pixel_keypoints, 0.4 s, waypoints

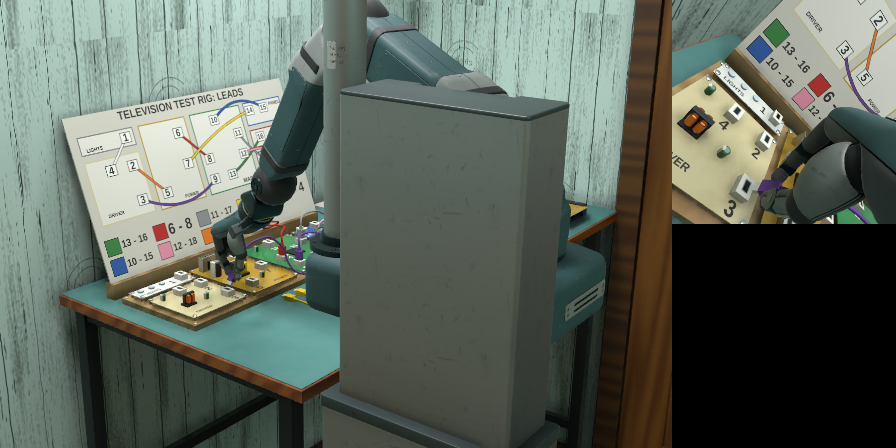R -193 87 1770, 2 90 44, -71 -30 63, 2, tips 15 34 125, 16 59 126, 6 44 65. Base. Camera 698, 0 -95 -31

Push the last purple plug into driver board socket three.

R390480495397569496391565494t501507498i501493498m500500499 B500500500
